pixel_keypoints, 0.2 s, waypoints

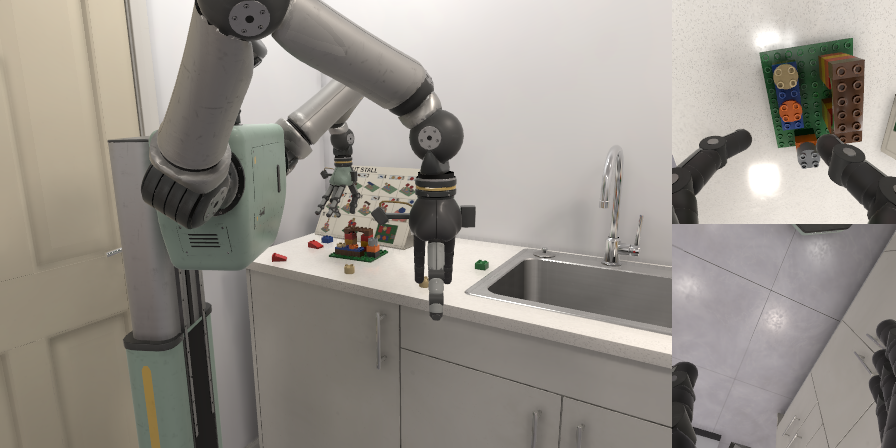R 152 102 764, 3 98 22, 16 -22 96, 126, tips 0 -75 145, 23 74 147, 0 74 147, -23 74 147. L 30 -44 1624, 4 98 22, 70 -18 69, 48, tips 0 34 145, 23 -102 130, 0 -32 147, -23 -98 134. Base. Camera 468, -3 -98 -22

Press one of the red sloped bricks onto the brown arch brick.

R598483501598623501595574501 L507424500516476502500482498t500500500i500498499m500500500r500495495 B421500442
